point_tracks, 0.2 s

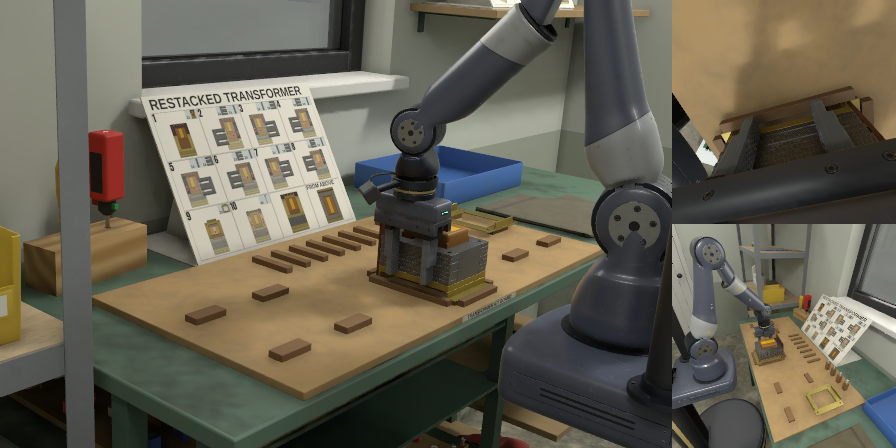R 113 73 1371, -4 95 30, -77 -22 60, 54. Base. Camera 1375, 6 -96 -28
0: (412.9, 195.3, 1.335)
1: (427.7, 276.2, 1.348)
2: (388.6, 264.3, 1.393)
base: (0.000, 0.000, 0.000)

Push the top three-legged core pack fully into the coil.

0: (413.8, 195.3, 1.337)
1: (428.6, 276.1, 1.350)
2: (389.6, 264.2, 1.394)
